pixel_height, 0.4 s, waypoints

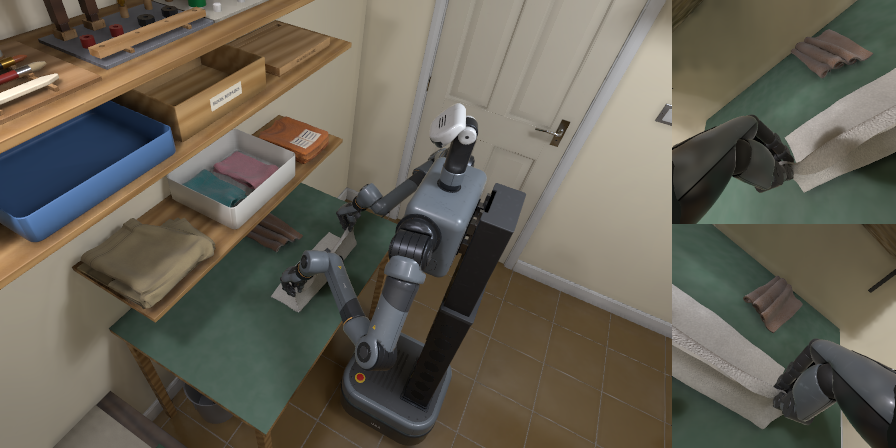R 128 1247 1222, 14 99 -9, -82 17 54, 0, tips 16 34 123, 24 49 124, 6 49 125, -13 48 121. L -55 1247 906, 16 98 -7, 89 -18 -42, 0, tips 16 -41 123, 24 -57 125, 6 -56 125, -13 -48 121. Base. Camera 1365, 5 71 70, 100 -7 0

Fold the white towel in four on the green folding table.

R339226100497498497500t505530487i498479490m500489494r500500500 L289286101498502497500t505468484i498521490m500512494r500500500 B500500500
